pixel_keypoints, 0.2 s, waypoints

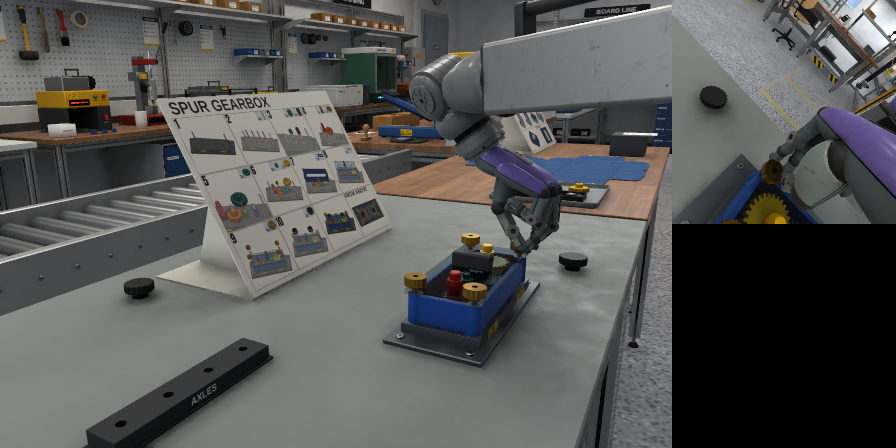R 249 24 734, 2 97 25, 94 7 -35, 0, tips 4 44 118, 26 57 122, 6 50 121, -8 28 64, -17 31 56. Base. Camera 1137, -2 -97 -25

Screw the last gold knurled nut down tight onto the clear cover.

R691389504676524505694526503t513520491i495484494m499490495r500500498l500500501 B500500500
